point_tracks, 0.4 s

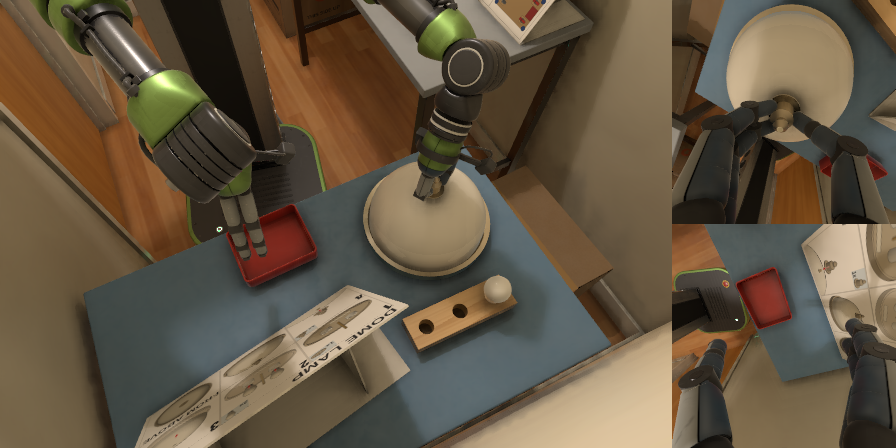R -130 -28 696, 5 46 89, 20 87 -46, 126, tips 0 -75 146, 12 74 147, -12 74 147. L 170 -72 837, 8 39 92, -55 78 -29, 13, tips 0 16 144, 12 -16 146, -12 -13 145. Base. Camera 868, -5 -46 -89
0: (224.8, 156.0, 0.589)
1: (240.2, 163.5, 0.729)
2: (251.6, 248.6, 0.662)
3: (0.000, -0.075, 0.146)
4: (0.012, 0.074, 0.147)
5: (-0.012, 0.074, 0.147)
10: (440.5, 145.1, 0.727)
11: (427.3, 189.3, 0.832)
12: (436.8, 174.9, 0.841)
13: (0.000, 0.016, 0.144)
14: (0.012, -0.016, 0.146)
15: (-0.012, -0.013, 0.145)
base: (0.000, 0.000, 0.000)

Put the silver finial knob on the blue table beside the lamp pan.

0: (225.0, 155.9, 0.589)
1: (240.4, 163.4, 0.729)
2: (251.8, 248.4, 0.662)
10: (445.3, 140.9, 0.717)
11: (434.5, 184.6, 0.822)
12: (432.0, 174.3, 0.831)
13: (0.000, -0.007, 0.132)
14: (0.012, 0.004, 0.137)
15: (-0.012, 0.002, 0.138)
